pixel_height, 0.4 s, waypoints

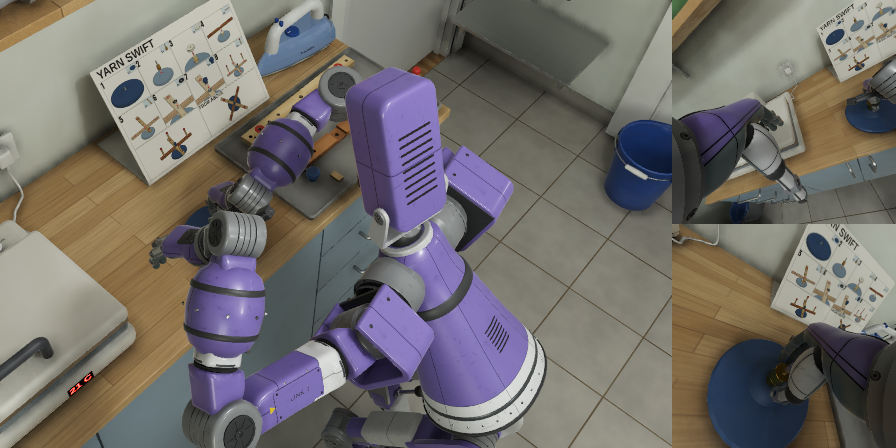R -142 1399 1047, 0 100 0, -52 0 86, 42, tips 15 18 124, 24 75 126, 6 75 126, -10 40 66. L -156 1129 740, 0 100 0, 87 0 -50, 96, tips 15 12 123, 21 -106 124, 4 -106 125, -13 -107 122. Base. Camera 1465, 6 80 60, 100 -8 0

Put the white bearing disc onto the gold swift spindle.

R225198125500487500523t500489500i500511500m500511499r500500500 L193268336 B500500500
